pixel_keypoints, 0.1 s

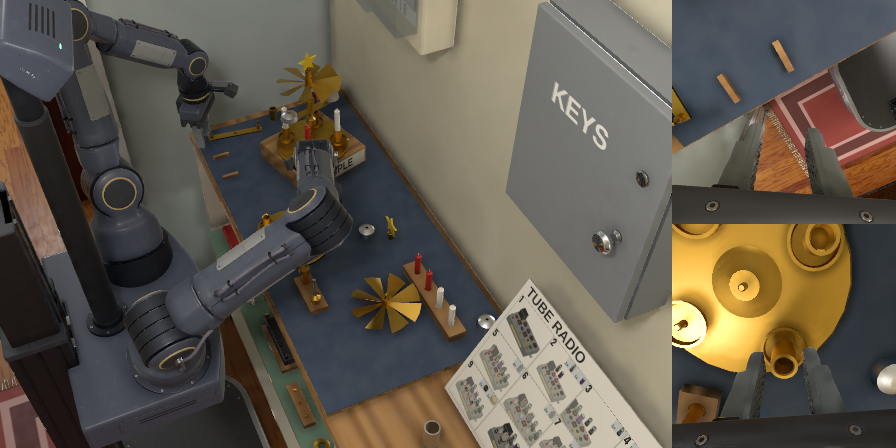R -40 16 1804, 2 68 73, 73 -51 46, 29. L -315 -206 1923, 3 69 73, -20 71 -67, 34. Base. Camera 1386, -3 -69 -73

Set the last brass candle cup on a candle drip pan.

R478443492472508492489493492 L367302508371372508377352508
